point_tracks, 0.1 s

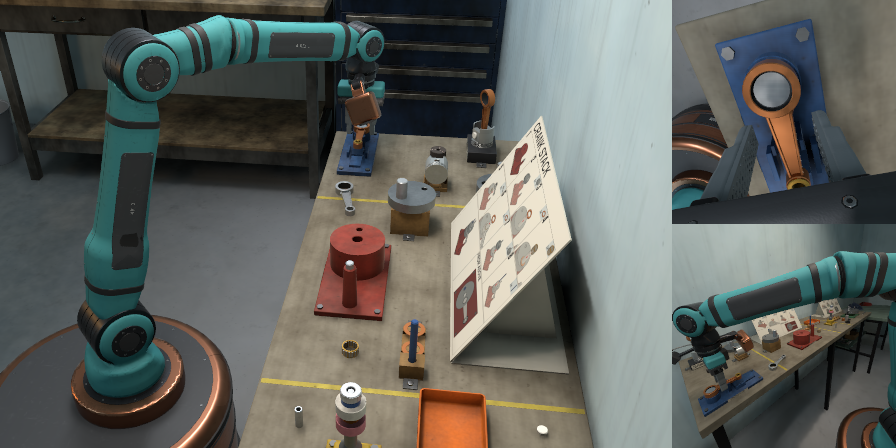R 62 -240 1800, 1 84 54, 99 7 -12, 47. Camera 853, -1 -83 -55
0: (360.4, 82.7, 1.735)
1: (346.5, 127.1, 1.804)
2: (373.0, 128.6, 1.795)

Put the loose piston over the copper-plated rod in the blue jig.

0: (367.1, 71.4, 1.701)
1: (347.9, 116.8, 1.771)
2: (384.7, 118.8, 1.760)
